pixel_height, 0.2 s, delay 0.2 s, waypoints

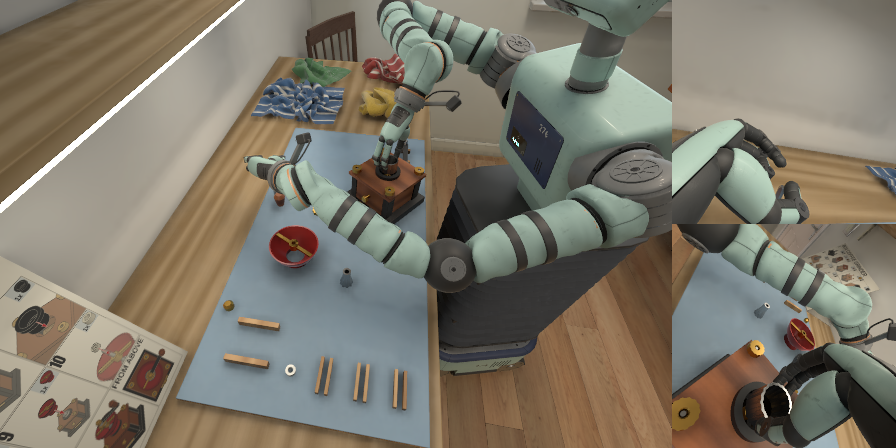R 120 454 583, -1 100 4, -71 2 -71, 32, tips 13 16 104, 20 61 105, 5 60 105. L -154 462 601, 1 43 90, 100 0 -1, 10, tips 14 -23 90, 15 -55 92, 5 -36 63. Camera 594, 0 76 66, 100 0 0

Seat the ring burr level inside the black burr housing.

R389157145500501500485t501517496i499492498m500492498 L267157131500500500499t500499500i500500500m500500499
